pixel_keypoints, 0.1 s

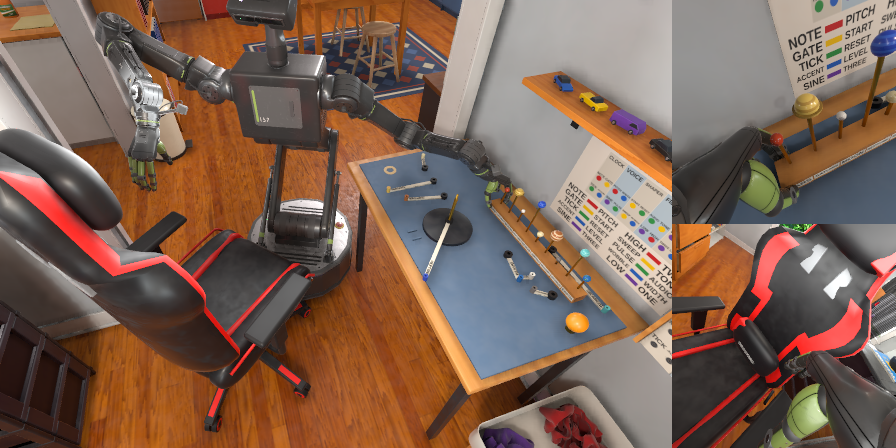R -518 -147 1075, 1 67 74, -13 73 -67, 96, tips 15 -12 123, 21 106 124, 4 106 125, -13 107 122, -28 104 102. L 547 -72 1243, 10 86 50, -96 22 -19, 34, tips 15 -22 124, 23 -72 125, 6 -71 125, -10 -40 59, -21 -40 54. Base. Camera 1604, -1 -67 -74

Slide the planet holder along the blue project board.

R309373500t500500500 L655409519646459520656456517t502473491i499515496m500514495r500499499l500499499 B500500500
